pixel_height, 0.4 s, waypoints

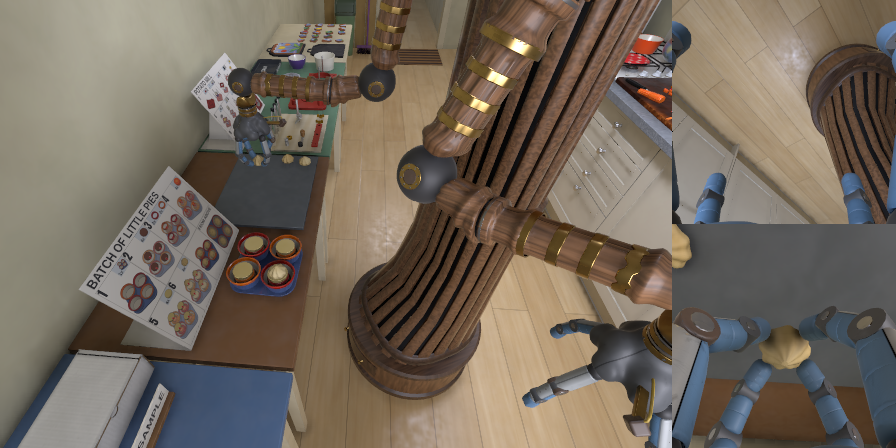R -297 720 1039, 0 100 1, -71 1 -70, 43, tips 0 -30 179, 32 0 179, 0 32 178, -31 0 178. L 430 618 193, 0 100 0, -100 0 -10, 195, tips 0 110 179, 110 0 179, 0 -110 179, -110 0 179. Base. Camera 841, -1 72 70, 100 1 0

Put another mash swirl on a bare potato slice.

R252183120499500500485t500503499i494500498m500495498r504500498 L593391223 B500500500
